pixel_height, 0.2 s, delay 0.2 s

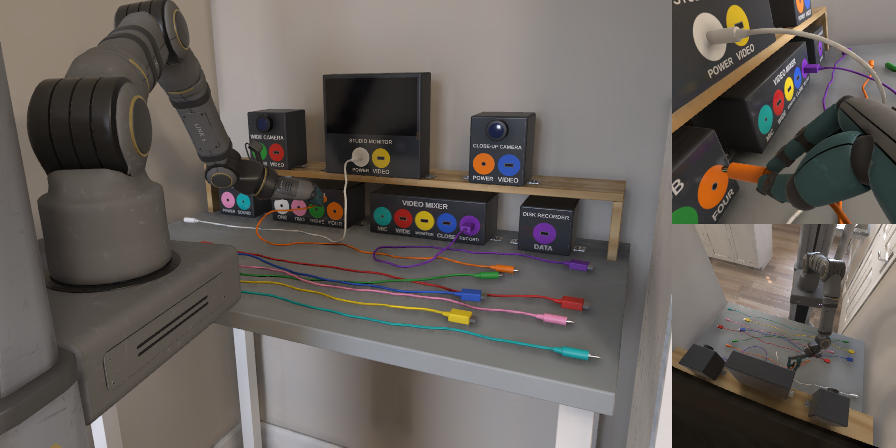R -51 283 1154, 37 57 74, 89 -1 -45, 0, tips 14 32 105, 14 48 106, 6 37 56. Base. Camera 363, -1 28 96, 100 3 0

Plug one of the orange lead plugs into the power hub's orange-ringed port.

R322214046498506501500t500505498i501495499m500500500 B500500500
